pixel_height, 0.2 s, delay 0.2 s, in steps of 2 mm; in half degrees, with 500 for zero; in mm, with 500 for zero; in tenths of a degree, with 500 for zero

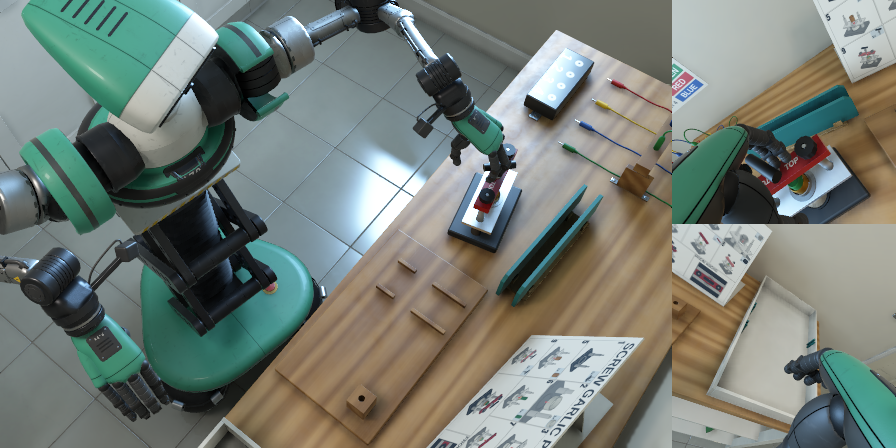R -318 1055 356, 0 100 0, 65 0 -76, 96, tips 15 -12 123, 21 106 124, 4 106 125, -13 107 122, -28 104 102. L 251 1156 802, 1 100 0, -88 1 48, 57, tips 15 -12 124, 24 -83 125, 6 -85 126, -10 -41 66, -22 -39 60. Base. Camera 2223, -1 86 50, 100 2 0

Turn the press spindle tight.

R138371584500500500500 L481147533500500500497t500501500i500502500m500505499r500500500l500500500
